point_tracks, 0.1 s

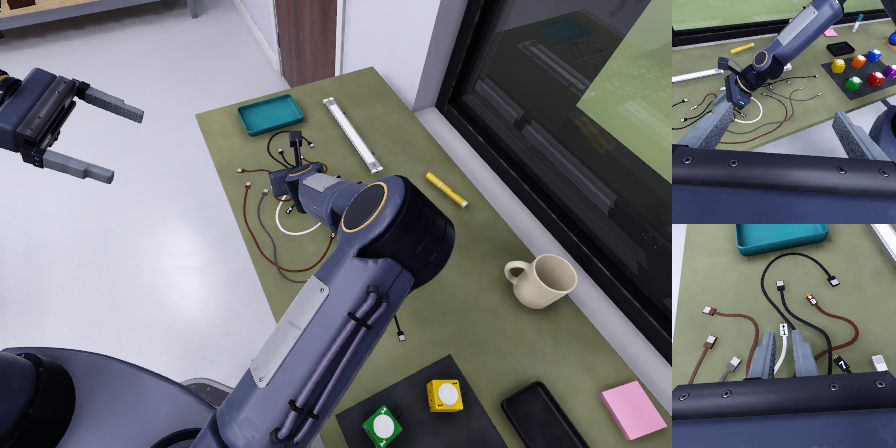R -106 -121 856, -26 -27 93, 95 -25 19, 18. L -303 -114 508, 86 31 41, -3 82 -57, 110. Camera 702, 3 -54 -84
0: (298.2, 179.7, 0.745)
1: (282.1, 173.5, 0.853)
2: (297.7, 169.9, 0.860)
10: (13.8, 103.6, 0.459)
11: (100.3, 176.4, 0.471)
12: (134.2, 111.2, 0.545)

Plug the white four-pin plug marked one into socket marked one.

0: (296.3, 178.5, 0.764)
1: (280.2, 172.8, 0.872)
2: (295.4, 169.1, 0.879)
10: (14.1, 103.6, 0.459)
11: (100.5, 176.3, 0.472)
12: (134.4, 111.2, 0.545)
